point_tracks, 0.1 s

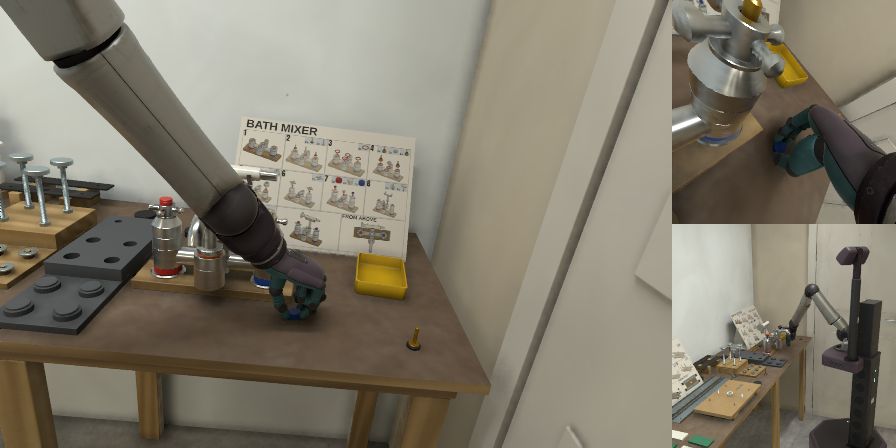R -69 146 684, -11 90 42, 90 -9 43, 13, tips 15 30 124, 24 58 126, 7 58 125, -10 43 56, -22 42 51. Base. Camera 407, 12 -92 -36
0: (299.1, 247.3, 0.633)
1: (284.8, 311.4, 0.676)
2: (303.4, 307.8, 0.691)
3: (0.015, 0.030, 0.124)
4: (0.024, 0.058, 0.126)
5: (0.007, 0.058, 0.125)
6: (-0.010, 0.043, 0.056)
7: (-0.022, 0.042, 0.051)
base: (0.000, 0.000, 0.000)

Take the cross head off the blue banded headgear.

0: (299.1, 247.6, 0.633)
1: (288.7, 310.9, 0.680)
2: (299.9, 308.7, 0.688)
3: (0.014, 0.030, 0.124)
4: (0.024, 0.057, 0.126)
5: (0.007, 0.057, 0.125)
7: (-0.021, 0.041, 0.051)
